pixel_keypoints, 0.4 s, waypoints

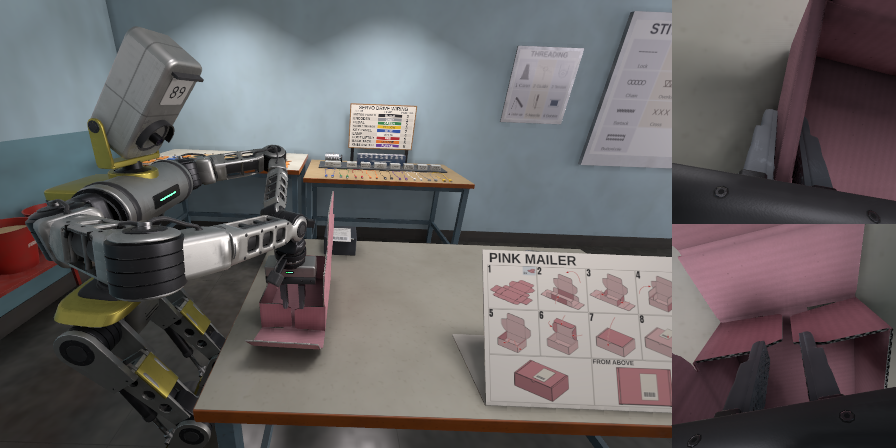R -102 190 726, -1 89 46, -100 -2 1, 28. L -94 147 963, 44 84 32, -4 38 -93, 14. Base. Camera 541, 4 -92 -39

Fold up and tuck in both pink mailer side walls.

R455557502469618502446617502 L452528518470575526470570512 B500500500
